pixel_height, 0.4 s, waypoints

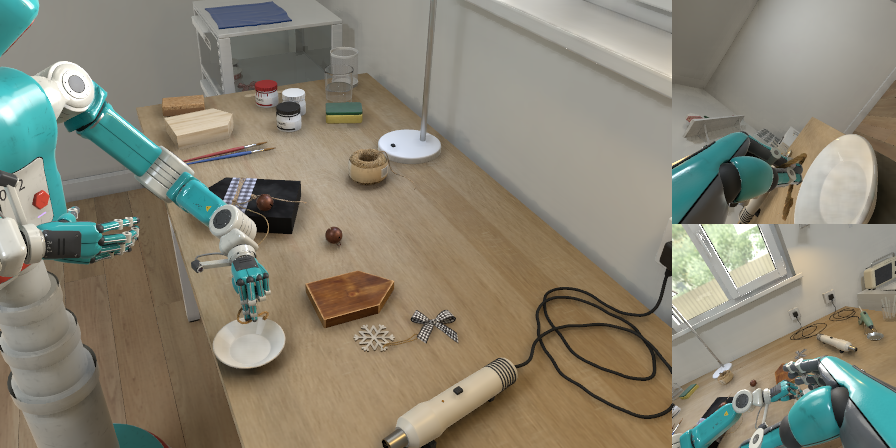R -286 428 645, 14 26 96, 97 14 -18, 63, tips 10 -8 81, 14 69 82, 3 70 83, -8 70 80, -19 69 68. L -132 649 712, 20 77 -60, -26 63 73, 0, tips 9 -28 83, 15 -31 82, 5 -35 84, -6 -27 41, -14 -26 37. Camera 708, 0 56 83, 100 1 0

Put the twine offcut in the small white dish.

R103217280500500500500 L246331039496502497500t501490497i499502499m499506497l500500500
